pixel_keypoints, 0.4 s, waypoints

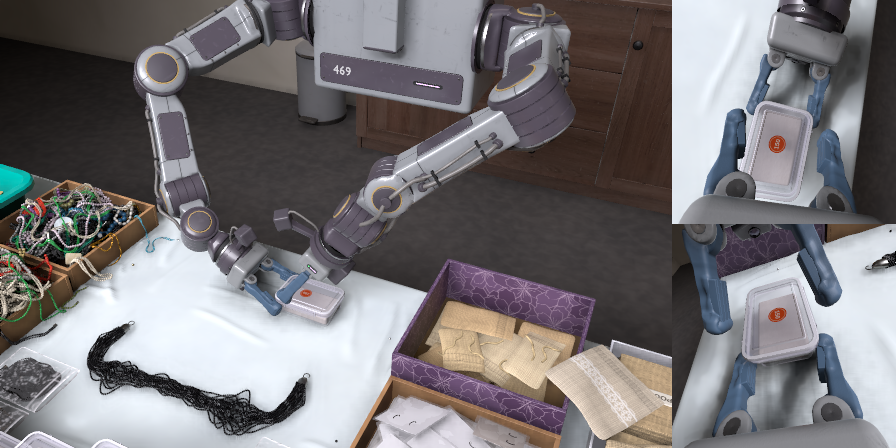R -83 113 1073, 80 59 -9, -45 51 -74, 60. L -58 87 1038, -52 53 68, 45 -51 74, 72. Base. Camera 714, -1 -83 -56

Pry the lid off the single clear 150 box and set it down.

R391537500459584497437620503 L501525502476559502448608503 B500500500
